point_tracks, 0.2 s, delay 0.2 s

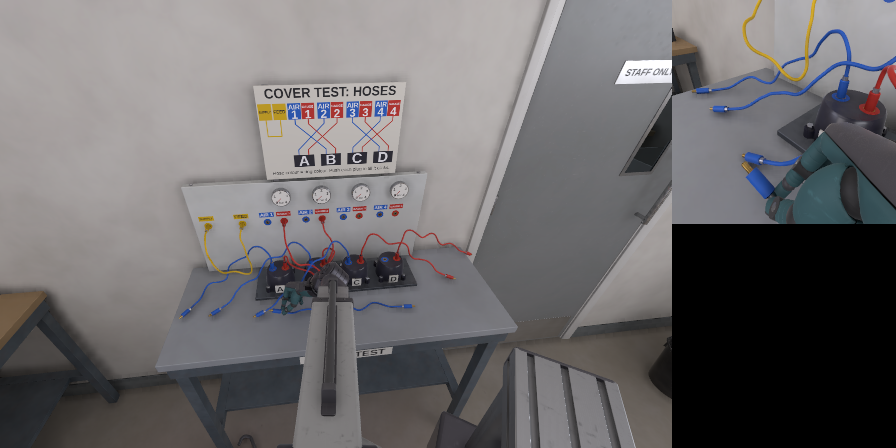R -165 279 969, -43 88 19, -55 -43 72, 0, tips 17 45 123, 16 61 122, 6 34 73, -8 29 63, -17 29 72. Base. Head -64 35. Camera 1696, 0 -82 -58
0: (299.4, 277.9, 0.946)
1: (285.6, 311.2, 0.962)
2: (282.9, 307.3, 0.977)
3: (0.017, 0.045, 0.123)
4: (0.016, 0.061, 0.122)
5: (0.006, 0.034, 0.073)
6: (-0.008, 0.029, 0.063)
7: (-0.017, 0.029, 0.072)
base: (0.000, 0.000, 0.000)
head: (-1.123, 0.615)

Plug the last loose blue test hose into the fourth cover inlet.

0: (295.9, 284.3, 0.958)
1: (282.5, 317.2, 0.974)
2: (279.8, 313.2, 0.988)
3: (0.018, 0.065, 0.113)
4: (0.019, 0.044, 0.117)
5: (0.007, 0.033, 0.071)
6: (-0.008, 0.029, 0.062)
7: (-0.016, 0.029, 0.071)
